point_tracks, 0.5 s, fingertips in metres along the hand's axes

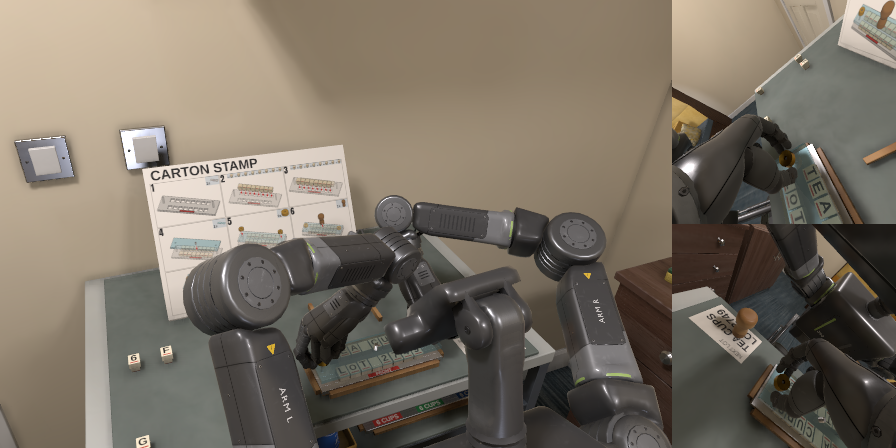R 166 194 975, -3 86 50, 52 44 -73, 28, tips 15 25 124, 24 68 126, 7 68 125, -10 40 66, -22 39 59. L -22 226 903, -5 86 52, 91 -17 37, 28, tips 15 -25 124, 24 -68 126, 7 -68 125, -10 -40 66, -22 -40 59. Base. Camera 723, 4 -85 -52
0: (432.5, 274.8, 0.914)
1: (416.5, 319.9, 0.992)
2: (433.2, 335.2, 0.957)
3 thumb: (0.015, 0.025, 0.124)
4 index: (0.024, 0.068, 0.126)
5 middle: (0.007, 0.068, 0.125)
6 ring: (-0.010, 0.040, 0.066)
7 little: (-0.022, 0.039, 0.059)
10: (324.7, 300.1, 0.841)
11: (334.7, 350.8, 0.912)
12: (309.0, 358.2, 0.894)
13 thumb: (0.015, -0.025, 0.124)
14 index: (0.024, -0.068, 0.126)
15 middle: (0.007, -0.068, 0.125)
16 ring: (-0.010, -0.040, 0.066)
17 little: (-0.022, -0.040, 0.059)
base: (0.000, 0.000, 0.000)

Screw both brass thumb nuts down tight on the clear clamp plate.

0: (433.0, 275.1, 0.913)
1: (422.0, 323.6, 0.984)
2: (427.8, 331.9, 0.964)
3 thumb: (0.016, 0.038, 0.122)
4 index: (0.023, 0.057, 0.124)
5 middle: (0.006, 0.059, 0.124)
6 ring: (-0.010, 0.040, 0.065)
7 little: (-0.021, 0.039, 0.059)
10: (324.6, 300.2, 0.841)
11: (329.1, 353.7, 0.905)
12: (314.5, 355.3, 0.900)
13 thumb: (0.015, -0.035, 0.123)
14 index: (0.023, -0.060, 0.124)
15 middle: (0.006, -0.062, 0.124)
17 little: (-0.021, -0.040, 0.060)
